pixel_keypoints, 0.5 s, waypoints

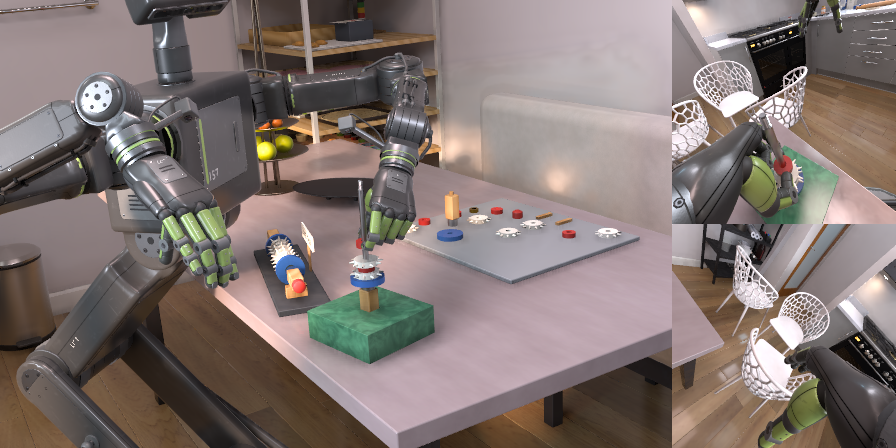R -171 48 1012, 8 95 31, 76 14 -64, 96, tips 15 -12 123, 21 106 124, 4 106 125, -13 107 122, -28 104 102. L 44 39 1351, -36 90 25, -8 -30 95, 12, tips 17 -28 106, 18 -64 108, 7 -45 64, -10 -41 58, -22 -41 53. Base. Camera 604, -8 -95 -30

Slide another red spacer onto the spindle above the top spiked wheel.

R347417500 L554453504526548502528556506t499500499i500500500m500500500r500499500l500500500 B500500500
